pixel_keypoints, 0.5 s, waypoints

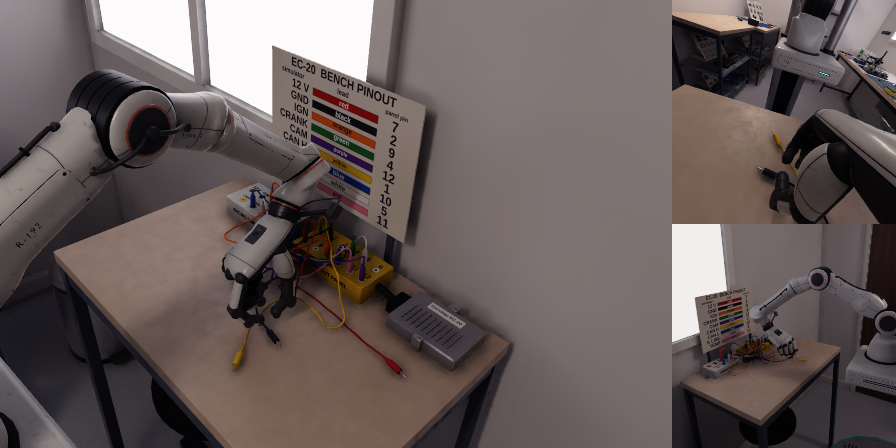R -127 180 1038, 11 93 34, -80 29 -52, 4, tips 24 48 155, 25 86 157, 9 62 105, -14 57 93, -31 56 85. Base. Camera 778, 6 -82 -57

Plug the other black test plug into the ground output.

R425584514439667511430672515t500500500i500500500m500500500r500500500l500500500 B500500500
